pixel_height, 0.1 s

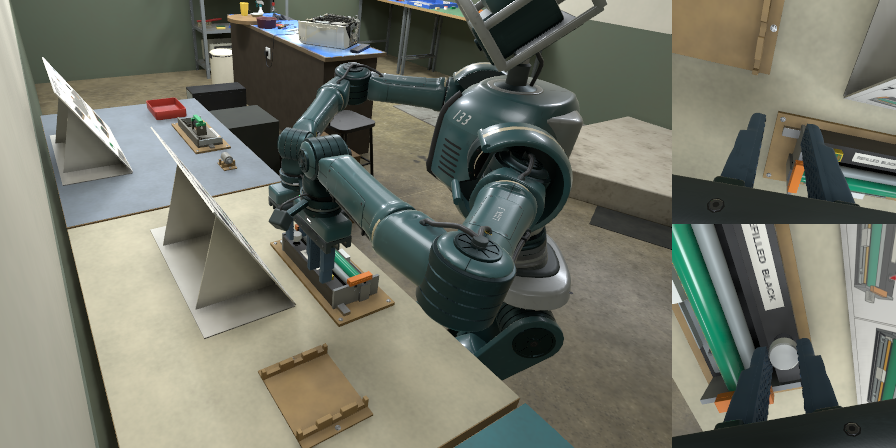R -59 574 885, 1 100 0, -85 1 -52, 22. L -3 492 646, 0 100 1, -52 0 85, 31. Base. Camera 657, 3 53 85, 100 -5 0

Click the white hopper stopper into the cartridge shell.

R296232081500500500478 B500500500
